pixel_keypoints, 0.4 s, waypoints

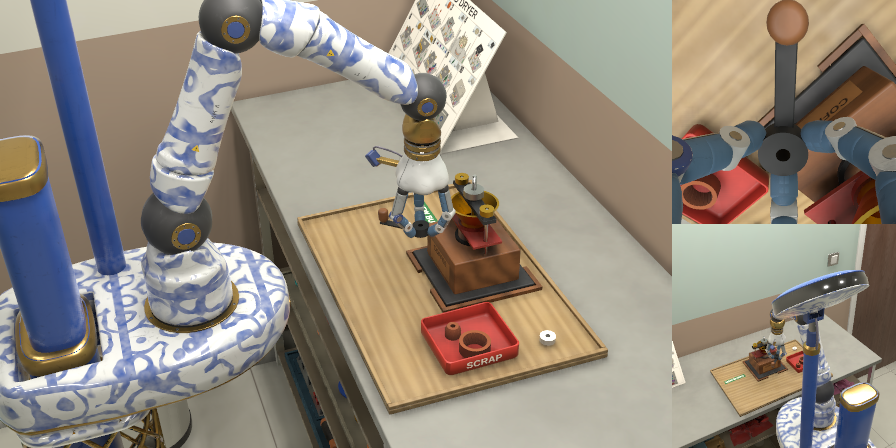R 147 3 1674, 4 81 59, 85 -34 41, 25, tips 0 -21 146, 18 10 146, -17 10 146. Base. Camera 1115, -6 -82 -57

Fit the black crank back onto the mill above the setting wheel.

R618345481608440485622431481t500510496i488492494m513493493 B500500500
